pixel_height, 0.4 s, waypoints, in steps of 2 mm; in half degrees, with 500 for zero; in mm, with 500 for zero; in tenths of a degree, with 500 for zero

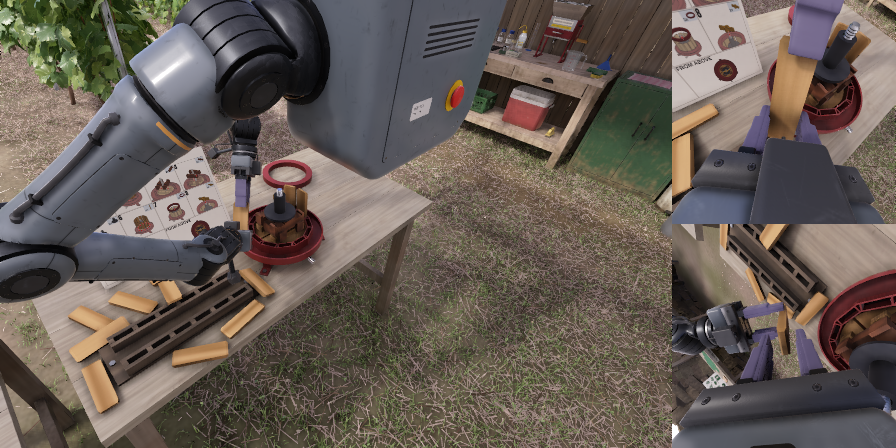R -209 580 769, 1 80 -59, -2 59 80, 34. L -210 649 710, -3 58 81, 100 0 3, 39. Base. Camera 1610, 5 63 77, 100 -8 0

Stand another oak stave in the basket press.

R241207509501499500466 L239235481500500500461 B500500500
